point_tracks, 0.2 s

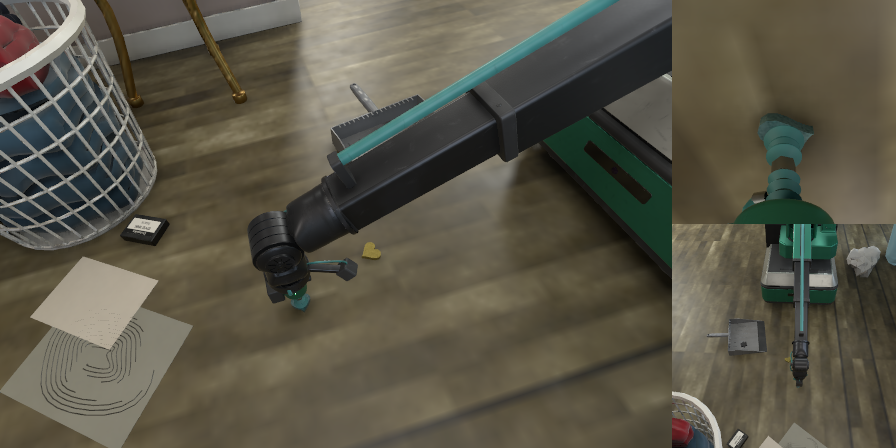R -61 139 624, 10 60 80, 26 76 -60, 0. Camera 579, -10 -59 -80
0: (286.1, 268.2, 0.528)
1: (299.3, 296.6, 0.630)
2: (301.6, 306.6, 0.618)

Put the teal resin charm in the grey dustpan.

0: (286.3, 260.7, 0.522)
1: (299.5, 290.5, 0.624)
2: (301.9, 300.5, 0.612)
